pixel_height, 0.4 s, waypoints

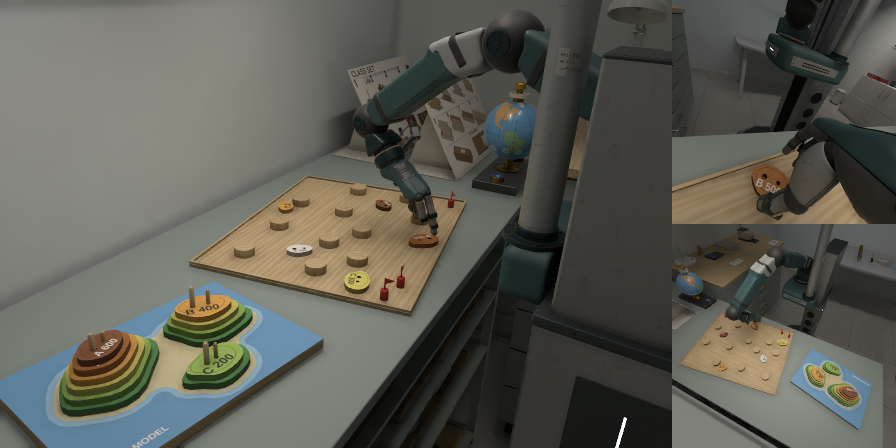R 199 482 1116, 33 94 11, 31 0 -95, 44, tips 15 6 124, 15 86 126, 6 43 74. Base. Camera 541, 1 40 91, 100 -3 0

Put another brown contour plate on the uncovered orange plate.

R422237020500500500499t500500500m500500500 B500500500
